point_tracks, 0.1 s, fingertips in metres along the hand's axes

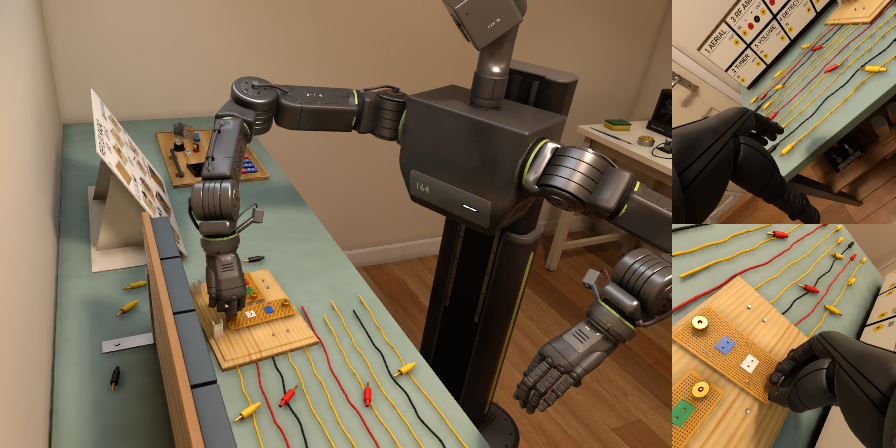R -191 145 1004, -23 65 72, 38 74 -55, 4, tips 13 31 105, 20 47 105, 5 48 105, -8 34 55, -18 33 50. L 304 234 791, -7 87 48, 93 -11 35, 81, tips 13 10 103, 18 -89 104, 3 -90 105, -11 -90 102, -24 -88 86. Base. Camera 679, 8 -87 -48
0: (235.7, 263.5, 0.917)
1: (227.4, 298.0, 1.010)
2: (231.0, 308.7, 0.998)
3 thumb: (0.013, 0.031, 0.105)
4 index: (0.020, 0.047, 0.105)
5 middle: (0.005, 0.048, 0.105)
6 ring: (-0.008, 0.034, 0.055)
7 little: (-0.018, 0.033, 0.050)
10: (572.0, 321.2, 0.733)
11: (575.8, 380.0, 0.809)
12: (519.7, 395.3, 0.774)
13 thumb: (0.013, 0.010, 0.103)
14 index: (0.018, -0.089, 0.104)
15 middle: (0.003, -0.090, 0.105)
16 ring: (-0.011, -0.090, 0.102)
17 little: (-0.024, -0.088, 0.086)
base: (0.000, 0.000, 0.000)

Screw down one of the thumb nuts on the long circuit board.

0: (247.7, 258.6, 0.934)
1: (222.3, 301.1, 1.002)
2: (233.0, 308.5, 1.000)
4 index: (0.020, 0.048, 0.106)
5 middle: (0.005, 0.047, 0.105)
6 ring: (-0.009, 0.034, 0.056)
7 little: (-0.018, 0.033, 0.051)
10: (572.2, 321.3, 0.733)
11: (576.0, 380.1, 0.809)
12: (519.9, 395.5, 0.774)
